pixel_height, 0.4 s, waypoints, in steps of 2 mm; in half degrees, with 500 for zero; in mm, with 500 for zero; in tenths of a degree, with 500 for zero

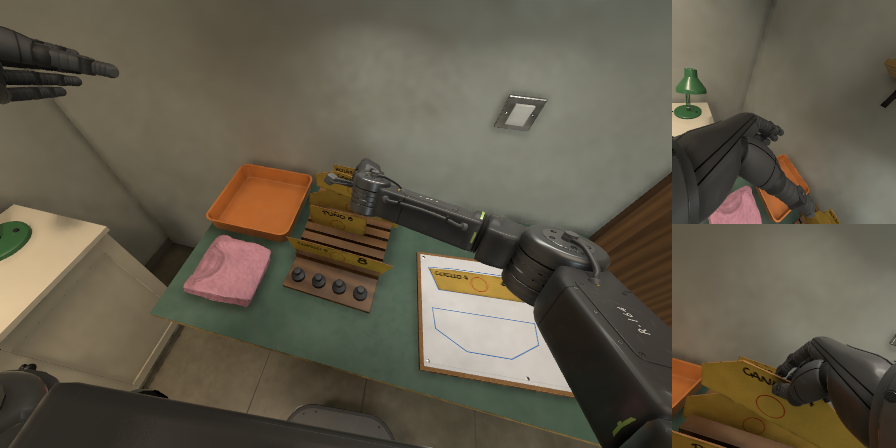R 51 482 526, -25 86 45, 44 -32 84, 0, tips 12 33 104, 19 43 105, 2 42 104, -8 35 47, -18 35 43. L -270 124 318, 55 46 69, 81 -11 -58, 81, tips 13 10 103, 18 -89 104, 3 -89 105, -11 -90 102, -24 -88 86. Base. Camera 1559, 0 79 62, 100 0 0

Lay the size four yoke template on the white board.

R374177561474473453501t503522490i498491496m503491495r500500500l501499500 L086063718500500500500 B500500500
